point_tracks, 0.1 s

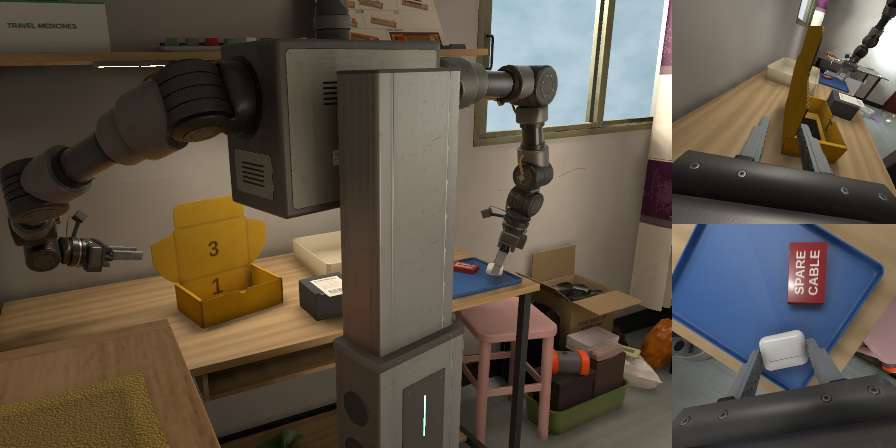R 462 121 1559, -26 89 36, 34 -26 90, 57. L -505 74 1358, 76 6 64, 62 17 -76, 38. Base. Camera 593, -3 -96 -27
0: (511.7, 228.0, 1.516)
1: (494.8, 269.8, 1.524)
2: (496.7, 260.8, 1.594)
10: (82.3, 250.9, 1.281)
11: (137.3, 255.0, 1.336)
12: (129.3, 250.0, 1.380)
base: (0.000, 0.000, 0.000)

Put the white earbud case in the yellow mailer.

0: (503.6, 220.2, 1.506)
1: (485.6, 261.7, 1.517)
2: (488.7, 253.4, 1.584)
10: (82.1, 251.0, 1.280)
11: (137.1, 255.1, 1.335)
12: (129.2, 250.1, 1.379)
